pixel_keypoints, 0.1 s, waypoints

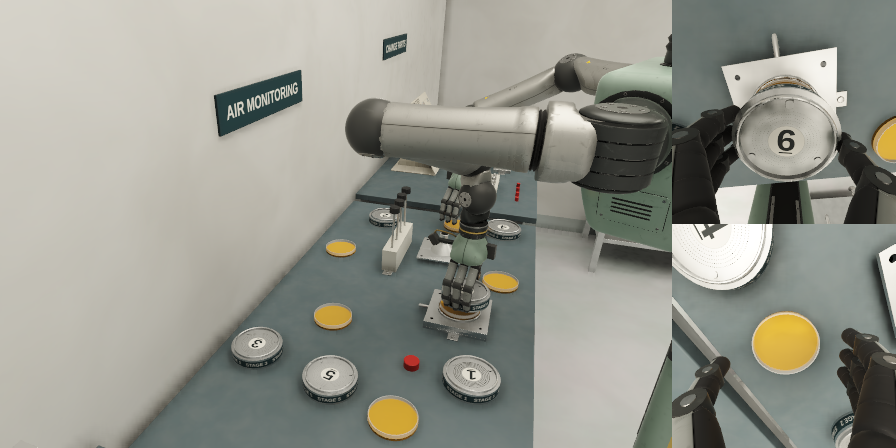R 403 -40 1528, 0 91 42, -70 30 -64, 118, tips 0 -69 145, 23 67 146, 0 67 147, -23 67 147. L 297 154 1074, 1 91 41, 56 -34 75, 102, tips 0 63 145, 23 -52 146, 0 -57 146, -23 -52 146. Base. Camera 681, -1 -90 -43

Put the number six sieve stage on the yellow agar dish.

R626428498633470501609490497t500499500i500499500m500500500r500500500 L633528500635583495619613506t500477501i500512500m500515500r500512500 B500499500
